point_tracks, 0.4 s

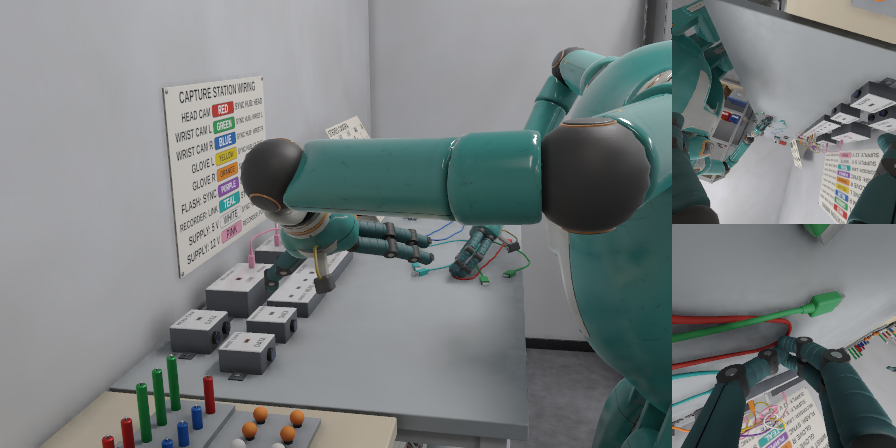R 257 96 1489, -58 77 -27, 20 -19 -96, 0, tips 0 -3 145, 12 1 144, -12 3 145. L 17 62 904, 33 48 82, -94 24 24, 126, tips 0 101 126, 12 -102 129, -12 -102 128. Base. Camera 1275, -3 -97 -24
0: (486.8, 225.0, 1.521)
1: (455.2, 269.4, 1.499)
2: (458.6, 268.2, 1.480)
3: (0.000, -0.003, 0.145)
4: (0.012, 0.001, 0.144)
5: (-0.012, 0.003, 0.145)
10: (315.2, 227.0, 0.806)
11: (295.4, 283.6, 0.922)
12: (403.4, 258.4, 0.886)
13: (0.000, 0.101, 0.126)
14: (0.012, -0.102, 0.129)
15: (-0.012, -0.102, 0.128)
base: (0.000, 0.000, 0.000)

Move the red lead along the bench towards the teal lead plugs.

0: (486.9, 227.2, 1.515)
1: (455.2, 271.8, 1.492)
2: (458.7, 270.6, 1.473)
3: (0.000, 0.007, 0.139)
4: (0.012, -0.004, 0.142)
5: (-0.012, -0.004, 0.142)
10: (315.1, 227.0, 0.806)
11: (295.3, 283.6, 0.922)
12: (403.2, 258.4, 0.886)
13: (0.000, 0.103, 0.125)
